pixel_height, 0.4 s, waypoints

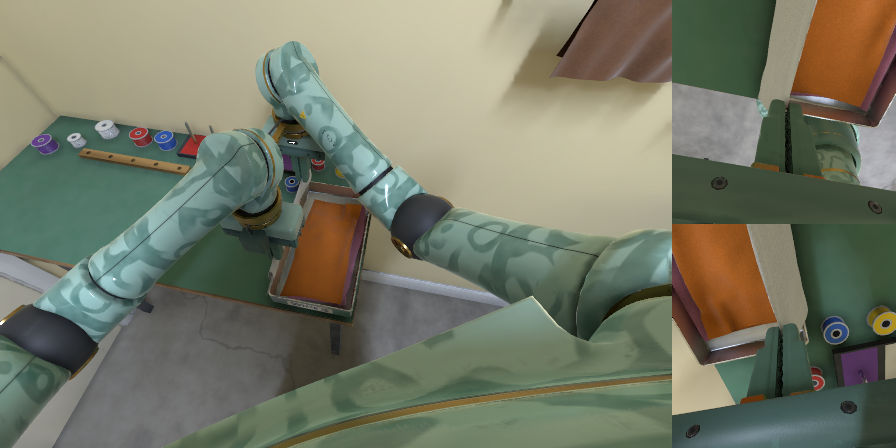R -68 456 411, 0 100 0, -97 0 22, 2. L -105 455 236, 1 100 0, 98 -1 -21, 2. Base. Head -20 57. Camera 595, 0 84 54, 100 0 0

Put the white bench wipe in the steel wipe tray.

R306176132500500500502 L279252132500500500503 B500500500 E500500
